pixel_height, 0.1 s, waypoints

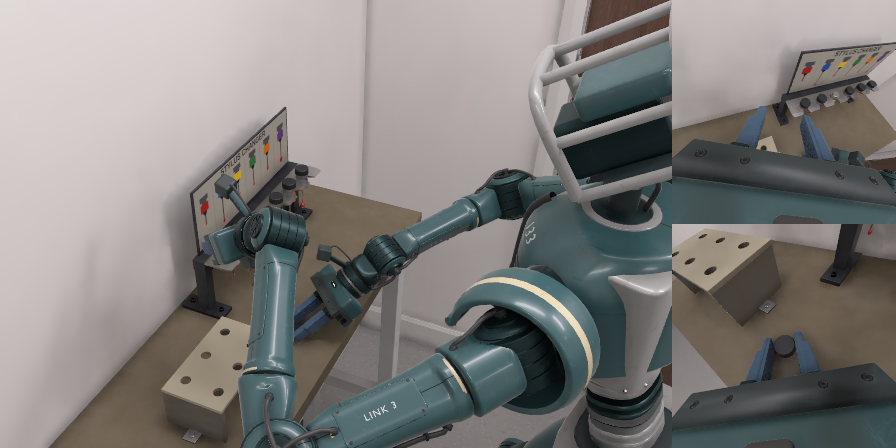R -68 967 1016, -77 57 -29, -36 0 93, 29. L -172 722 954, -47 57 67, 82 0 58, 48. Base. Camera 982, 0 59 81, 100 -1 0

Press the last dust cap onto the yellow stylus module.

R295326016500500500471 L224239261500500500501 B500500500
